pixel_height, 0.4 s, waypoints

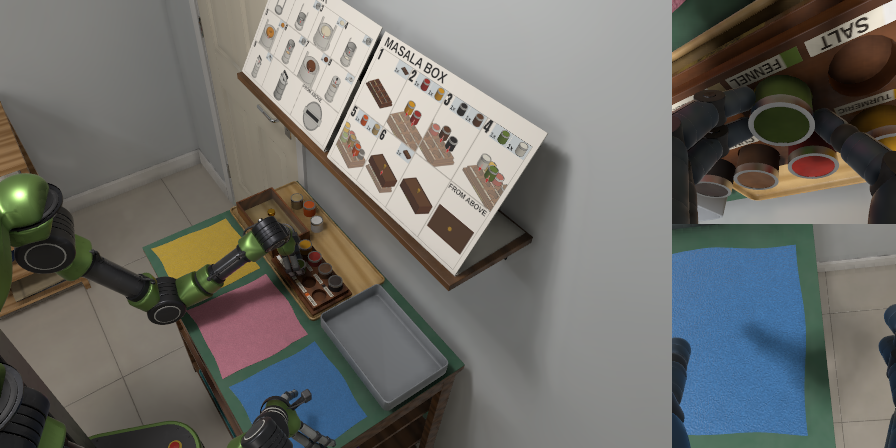R -65 1209 536, 48 82 31, 55 0 -84, 126, tips 0 -75 146, 12 74 147, -12 74 147. L -120 1287 1057, 28 96 1, -2 0 100, 37, tips 0 27 145, 12 -27 146, -12 -26 146. Base. Camera 1343, 0 72 69, 100 0 0

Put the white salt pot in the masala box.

R309418133 L297263058500500500508t500504500i500497500m500497500
